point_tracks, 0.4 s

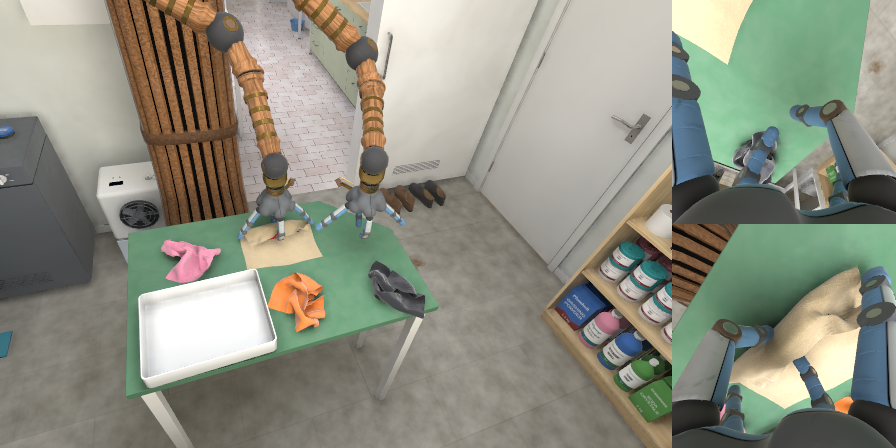R -214 19 1368, -9 70 70, 36 68 -64, 46, tips 0 -33 179, 129 0 171, 0 33 179, -128 0 171. L 84 15 1296, -9 70 70, -17 -71 68, 30, tips 0 25 179, 146 0 158, 0 -25 179, -146 0 157. Base. Camera 1860, 9 -70 -70
0: (274.9, 203.6, 1.284)
1: (273.3, 222.0, 1.389)
2: (278.0, 234.7, 1.347)
3: (0.000, -0.033, 0.179)
4: (0.129, 0.000, 0.171)
5: (0.000, 0.033, 0.179)
6: (-0.128, 0.000, 0.171)
10: (364.9, 201.3, 1.211)
11: (358.1, 222.2, 1.313)
12: (361.2, 232.7, 1.279)
13: (0.000, 0.025, 0.179)
14: (0.146, 0.000, 0.158)
15: (0.000, -0.025, 0.179)
16: (-0.146, 0.000, 0.157)
base: (0.000, 0.000, 0.000)

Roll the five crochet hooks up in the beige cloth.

0: (274.6, 203.3, 1.288)
1: (273.5, 223.0, 1.389)
2: (277.1, 232.9, 1.356)
3: (0.000, -0.017, 0.172)
5: (0.000, 0.009, 0.168)
6: (-0.121, 0.000, 0.175)
10: (364.9, 201.3, 1.211)
11: (358.1, 222.2, 1.313)
12: (361.2, 232.7, 1.278)
13: (0.000, 0.026, 0.179)
